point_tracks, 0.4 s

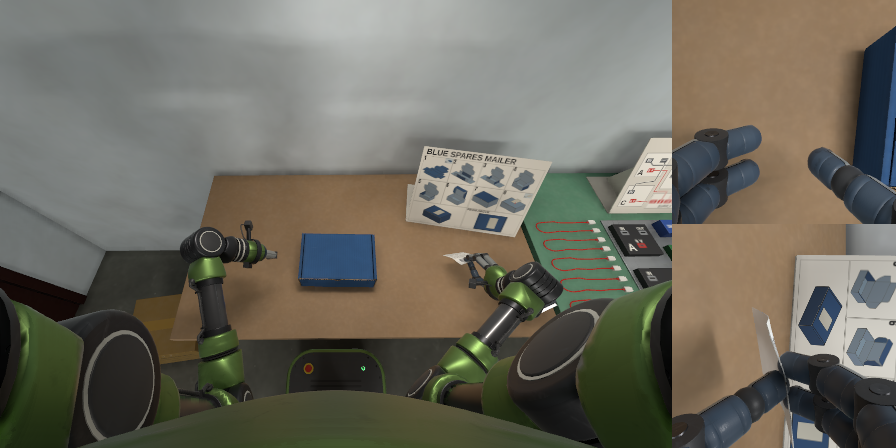R 421 117 851, -16 -37 92, -5 -92 -38, 0, tips 0 -6 144, 12 5 147, -12 6 146. L -231 99 836, -1 22 98, 100 0 1, 28, tips 0 23 146, 12 -22 146, -12 -22 146. Base. Head 0 60. Camera 1771, 0 -50 -87
0: (497.2, 282.6, 0.741)
1: (469.7, 263.5, 0.855)
2: (470.6, 257.9, 0.847)
3: (0.000, -0.006, 0.144)
4: (0.012, 0.005, 0.147)
5: (-0.012, 0.006, 0.146)
10: (247.3, 250.9, 0.719)
11: (267.3, 255.5, 0.836)
12: (251.5, 255.5, 0.836)
13: (0.000, 0.023, 0.146)
14: (0.012, -0.022, 0.146)
15: (-0.012, -0.022, 0.146)
base: (0.000, 0.000, 0.000)
head: (-0.001, 1.049)

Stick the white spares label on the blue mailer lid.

0: (449.5, 266.5, 0.752)
1: (430.7, 249.5, 0.867)
2: (431.2, 243.9, 0.859)
3: (0.000, 0.011, 0.135)
4: (0.012, -0.014, 0.137)
5: (-0.012, -0.010, 0.138)
10: (247.3, 250.9, 0.719)
11: (267.3, 255.5, 0.836)
12: (251.4, 255.5, 0.836)
13: (0.000, 0.024, 0.146)
